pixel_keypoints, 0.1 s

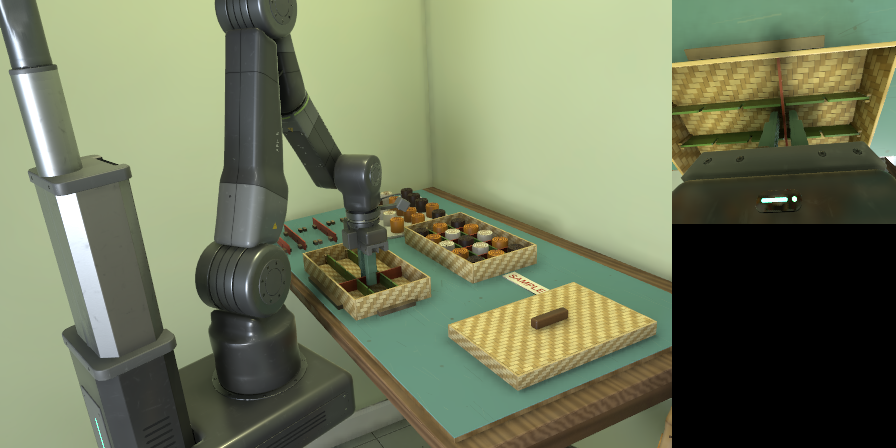R 68 111 1202, 10 94 34, 41 27 -87, 14. Base. Camera 554, -10 -93 -34

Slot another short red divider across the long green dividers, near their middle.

R526478492 B500500500
